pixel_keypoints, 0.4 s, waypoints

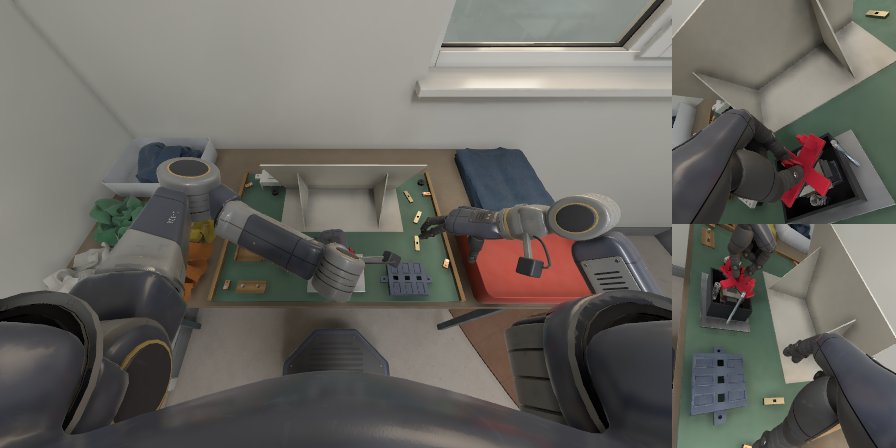R 266 52 539, 0 53 85, -82 -49 30, 96, tips 16 -12 123, 23 106 124, 6 106 125, -10 40 66, -21 39 59. L 3 88 585, -1 53 85, 12 84 -52, 0, tips 24 -37 124, 17 -56 125, 6 -45 63, -10 -43 56, -22 -42 50. Base. Head 0 58. Camera 1473, 0 -53 -85

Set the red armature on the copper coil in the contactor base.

R635490500t499501500i499500500m500500500r500501499l500500500 L501519518501556515500545514t498481493i502517492m500500501r500500500l501500501 B500500500
